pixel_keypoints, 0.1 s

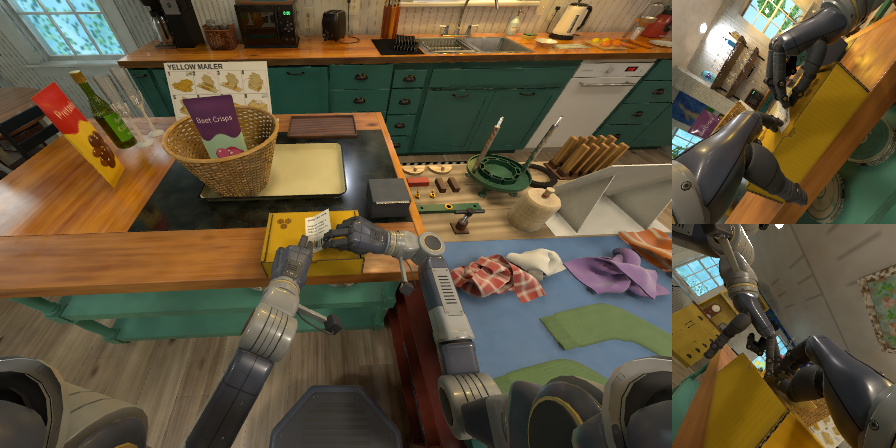R -18 47 588, -86 10 50, -49 -43 -76, 0, tips 15 41 124, 24 52 125, 6 51 126, -10 43 56, -22 42 51. L -90 105 590, -16 21 96, -26 93 -25, 96, tips 15 12 123, 23 -109 123, 6 -107 125, -10 -40 66, -21 -39 60. Base. Head 0 49. Camera 579, 0 -65 -76

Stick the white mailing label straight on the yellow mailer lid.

R537522500495530505489524495t500512496i498494497m500495497r500500500l500500500 L464558507456598503470530506t500500500i501506502m500500500l500500500 B500500500 E500500
